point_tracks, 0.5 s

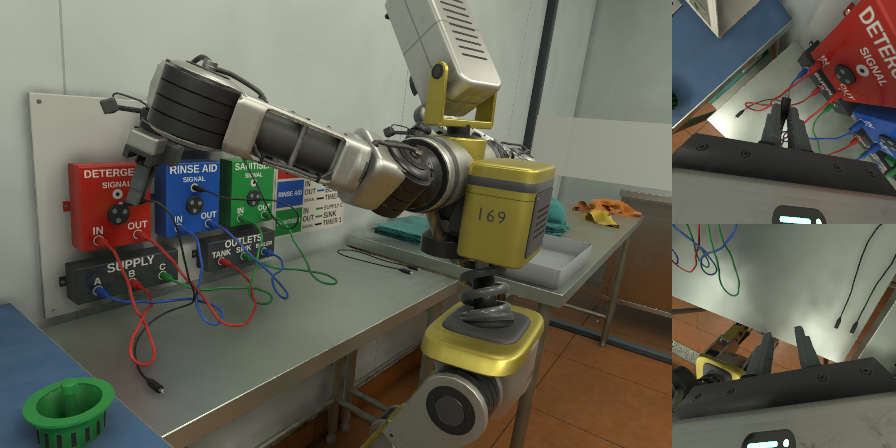R 171 -106 1266, -37 93 1, 14 4 99, 30. L -349 -48 809, -41 88 23, 3 -24 97, 11. Base. Camera 460, 8 -97 -24
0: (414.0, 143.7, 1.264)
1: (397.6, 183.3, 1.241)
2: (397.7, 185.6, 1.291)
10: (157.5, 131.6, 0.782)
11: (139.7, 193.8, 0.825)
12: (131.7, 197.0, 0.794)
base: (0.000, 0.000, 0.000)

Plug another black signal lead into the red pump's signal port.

0: (414.0, 143.6, 1.264)
1: (397.6, 183.2, 1.241)
2: (397.7, 185.5, 1.290)
10: (154.6, 138.7, 0.812)
11: (142.2, 190.5, 0.880)
12: (132.1, 191.4, 0.864)
